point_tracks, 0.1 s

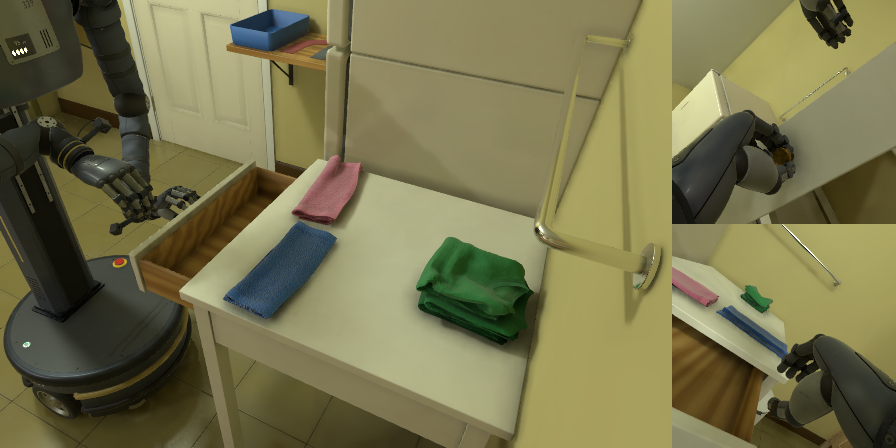R -378 -29 905, 42 83 37, 80 -14 -59, 35, tips 14 22 124, 21 72 126, 4 72 125, -13 72 122, -27 74 109. L -355 -16 1157, 87 46 -16, -24 71 66, 9, tips 15 -38 123, 22 -62 126, 4 -62 125, -12 -56 122, -28 -58 109. Base. Camera 1422, 4 -79 -61
0: (103.8, 153.8, 0.861)
1: (133.3, 210.4, 0.921)
2: (148.9, 205.9, 0.889)
3: (0.014, 0.022, 0.124)
4: (0.021, 0.072, 0.126)
5: (0.004, 0.072, 0.125)
6: (-0.013, 0.072, 0.122)
7: (-0.027, 0.074, 0.109)
10: (153.5, 195.1, 1.177)
11: (192.3, 220.7, 1.167)
12: (192.8, 212.2, 1.148)
13: (0.015, -0.038, 0.123)
14: (0.022, -0.062, 0.126)
15: (0.004, -0.062, 0.125)
16: (-0.012, -0.056, 0.122)
17: (-0.028, -0.058, 0.109)
base: (0.000, 0.000, 0.000)

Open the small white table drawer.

0: (102.7, 153.2, 0.860)
1: (132.5, 209.9, 0.921)
2: (148.0, 205.3, 0.889)
3: (0.015, 0.022, 0.124)
4: (0.021, 0.071, 0.126)
6: (-0.012, 0.072, 0.122)
7: (-0.027, 0.073, 0.109)
10: (148.3, 193.3, 1.180)
11: (186.5, 218.7, 1.168)
12: (186.8, 212.9, 1.154)
13: (0.019, -0.067, 0.108)
14: (0.020, -0.041, 0.118)
15: (0.005, -0.053, 0.121)
17: (-0.027, -0.058, 0.109)
